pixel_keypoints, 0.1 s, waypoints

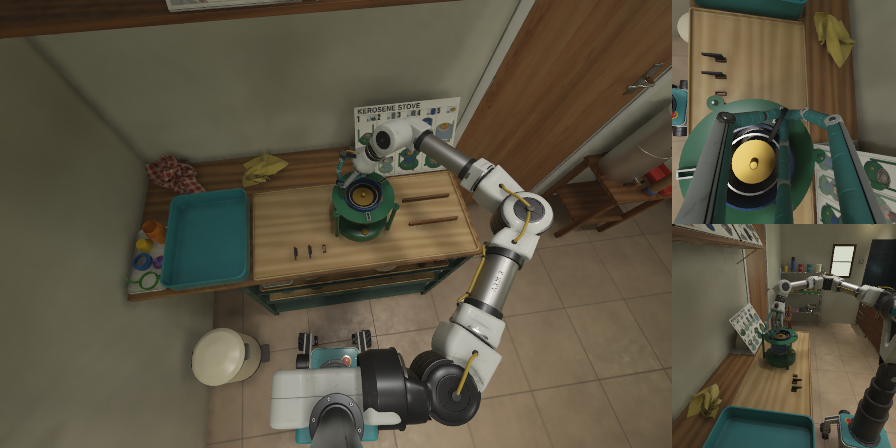R 16 -148 989, -45 28 85, 36 -82 45, 1, tips 0 -11 199, 4 3 199, -5 3 199. Base. Camera 1044, 0 -44 -90

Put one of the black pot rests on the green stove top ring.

R521413504504438507505434502t500510496i494492496m506492497 B499500500
